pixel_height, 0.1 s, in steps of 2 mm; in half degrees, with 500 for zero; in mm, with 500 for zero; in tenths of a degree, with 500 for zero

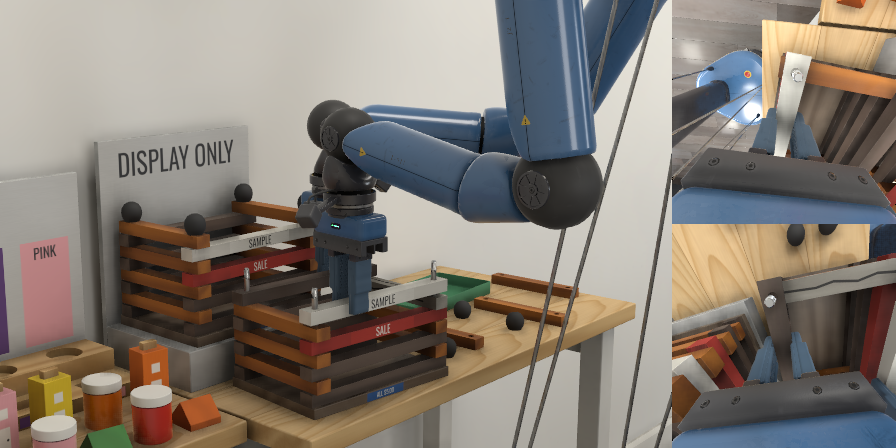R -6 385 1556, 0 100 0, 67 0 -74, 23. L 17 380 1380, 0 100 0, -67 0 75, 23. Base. Camera 1323, 0 19 98, 100 1 0

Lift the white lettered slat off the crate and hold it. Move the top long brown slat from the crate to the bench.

R333266474500500500477 L349286482500500500477 B500500500
